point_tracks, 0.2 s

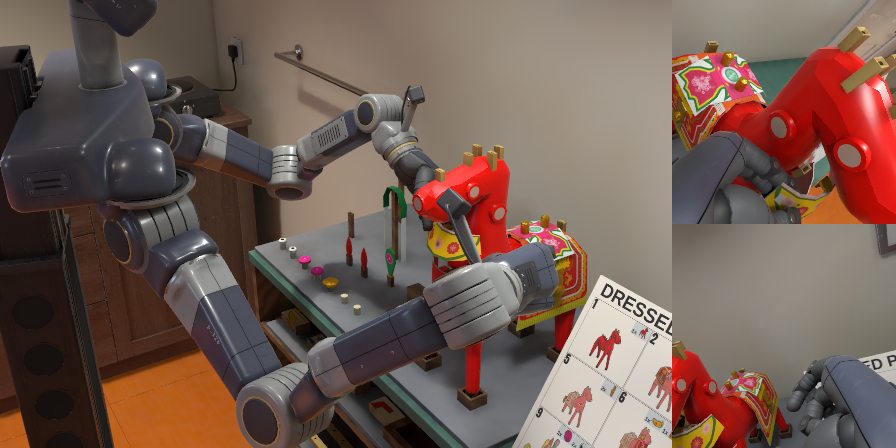R 203 54 1002, -14 9 99, 95 -26 15, 20, tips 17 23 106, 17 72 107, 6 44 74, -10 40 66, -21 39 60. L 149 2 1239, -18 77 -62, -93 -34 -16, 0, tips 15 -41 124, 24 -54 126, 6 -54 125, -10 -42 56, -22 -42 51. Base. Camera 832, -4 -90 -44
0: (534.0, 262.6, 0.884)
1: (482.9, 270.8, 0.999)
2: (512.0, 262.3, 1.005)
3: (0.017, 0.023, 0.106)
4: (0.017, 0.072, 0.107)
5: (0.006, 0.044, 0.074)
6: (-0.010, 0.040, 0.066)
7: (-0.021, 0.039, 0.060)
10: (438.9, 167.8, 1.313)
11: (425.5, 221.9, 1.237)
12: (437.3, 226.2, 1.240)
13: (0.015, -0.041, 0.124)
14: (0.024, -0.054, 0.126)
15: (0.006, -0.054, 0.125)
16: (-0.010, -0.042, 0.056)
17: (-0.022, -0.042, 0.051)
base: (0.000, 0.000, 0.000)

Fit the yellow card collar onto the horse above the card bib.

0: (533.8, 262.0, 0.885)
1: (482.6, 270.3, 1.000)
2: (511.9, 261.8, 1.006)
4: (0.017, 0.072, 0.108)
5: (0.006, 0.044, 0.073)
10: (447.9, 166.4, 1.318)
11: (435.6, 220.1, 1.242)
12: (447.3, 224.5, 1.245)
13: (0.016, -0.049, 0.121)
14: (0.023, -0.050, 0.124)
15: (0.006, -0.050, 0.123)
16: (-0.011, -0.042, 0.056)
